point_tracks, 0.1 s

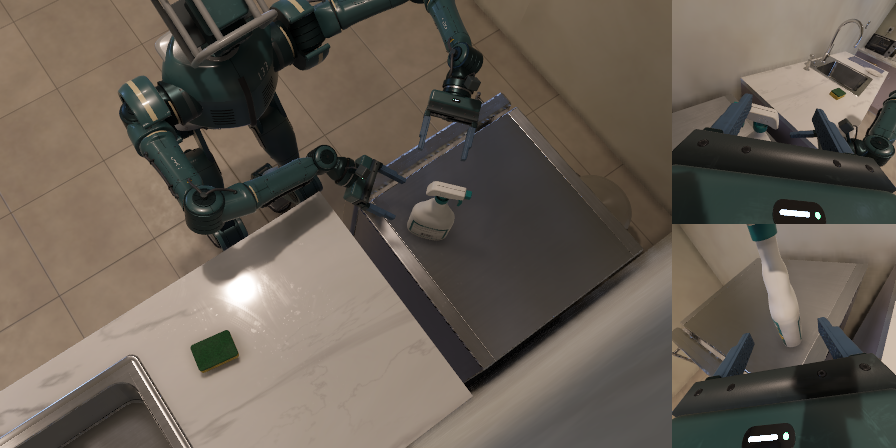R 143 -64 1656, 85 41 33, -29 89 -35, 90. L 233 -161 1485, -25 96 -9, -97 -25 3, 85. Camera 2502, 4 -35 -93
0: (352.3, 175.4, 1.616)
1: (399.7, 177.0, 1.675)
2: (388.0, 216.7, 1.637)
10: (454.9, 96.7, 1.496)
11: (418.5, 143.0, 1.487)
12: (465.3, 154.8, 1.483)

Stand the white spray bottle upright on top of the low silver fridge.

0: (342.6, 170.5, 1.607)
1: (390.5, 172.3, 1.667)
2: (378.5, 212.2, 1.629)
10: (454.9, 96.7, 1.496)
11: (418.6, 143.0, 1.487)
12: (465.4, 154.8, 1.483)
